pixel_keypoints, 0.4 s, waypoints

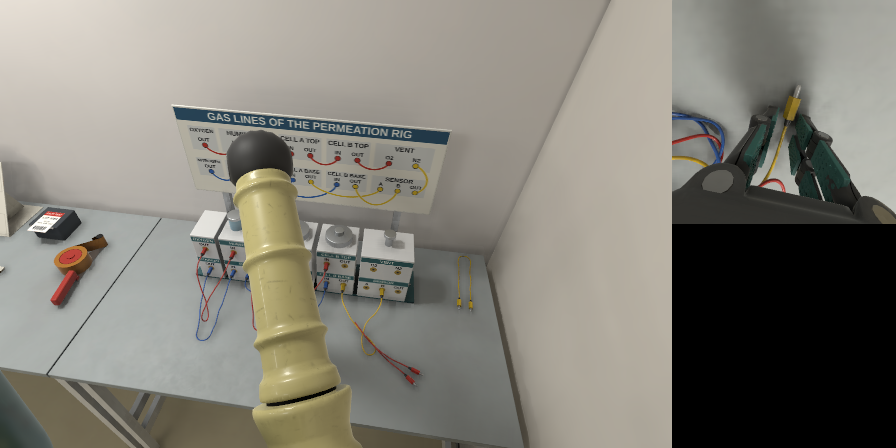R -193 378 1161, -8 70 71, -75 43 -50, 26. Camera 1945, 3 -73 -68

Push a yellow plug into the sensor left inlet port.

R436648500441673494435679505
